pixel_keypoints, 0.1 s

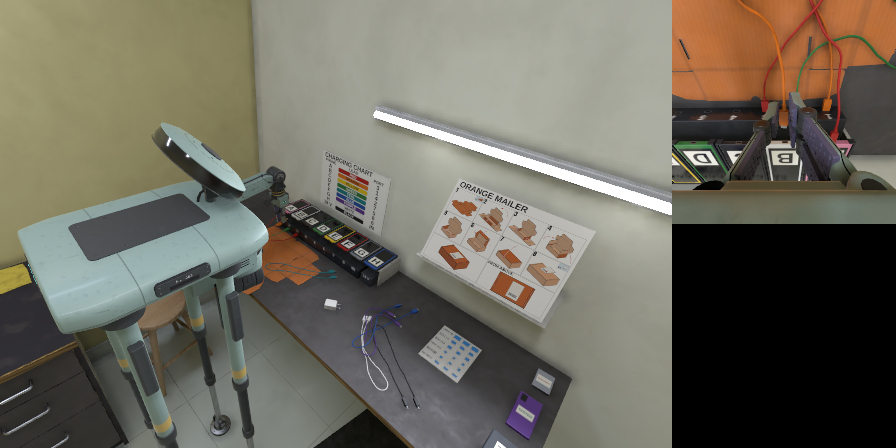R -268 -27 1706, 2 79 62, -70 -43 58, 11. Base. Camera 1808, 8 -83 -55

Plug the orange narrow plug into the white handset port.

R445463509450492512447490507 B500500500
